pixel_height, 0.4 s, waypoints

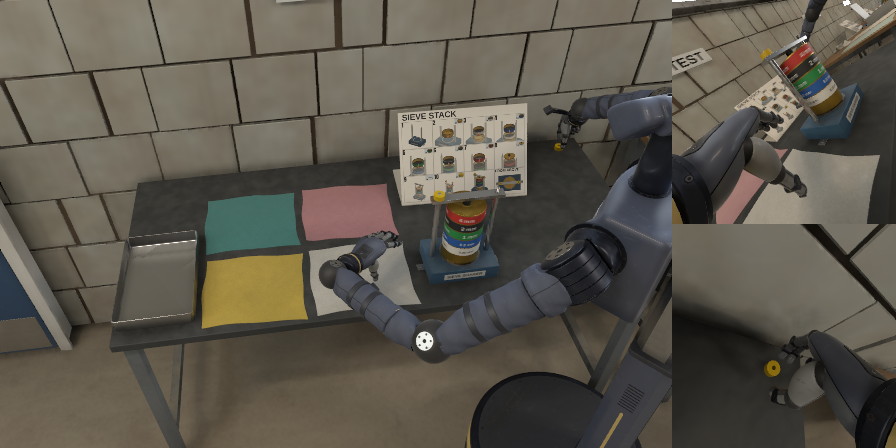R 769 1274 1746, 0 100 -1, 22 1 98, 47, tips 15 16 124, 24 78 126, 6 78 125, -10 40 66, -21 39 60. L 102 1206 1119, 38 82 43, -54 58 -61, 96, tips 15 12 123, 21 -106 124, 4 -106 125, -13 -107 122, -28 -104 102. Base. Camera 1324, -2 69 72, 100 3 0

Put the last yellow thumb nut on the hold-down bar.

R559142023501501500500t500499501i500500500m500500500r500500500l501500500 L385259118i500500500m500500500
